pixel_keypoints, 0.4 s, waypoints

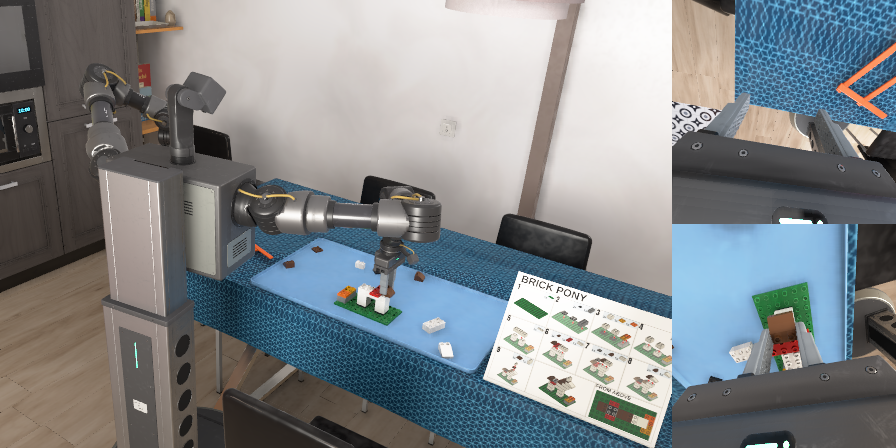R 153 191 1851, -7 91 41, -55 31 -77, 30. L -581 -116 2201, -7 91 41, 83 28 -48, 85. Base. Camera 1025, 7 -91 -41

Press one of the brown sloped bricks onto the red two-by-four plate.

R554543501552592499546600503 L336403500 B500500500
